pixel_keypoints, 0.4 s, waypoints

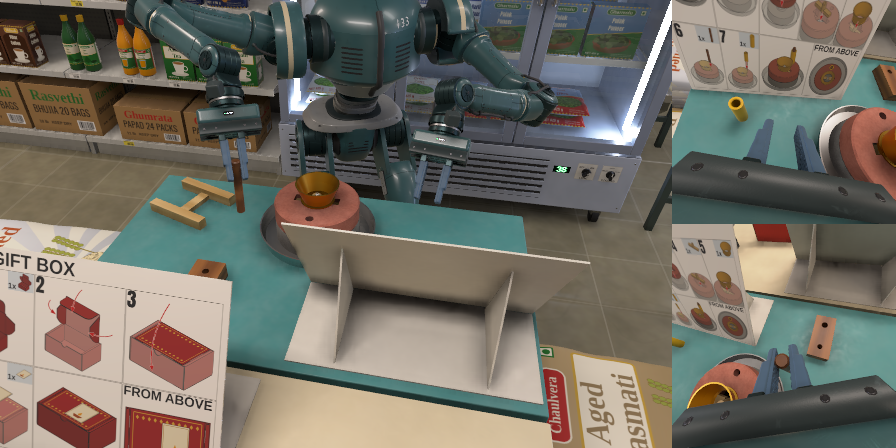R -180 -91 938, 16 99 -5, -96 15 -22, 15. L 180 -57 1007, -26 96 -7, -93 -23 29, 30. Base. Camera 722, 0 -79 -62

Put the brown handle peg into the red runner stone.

R402304518421395518411398521 L605369500 B500500500
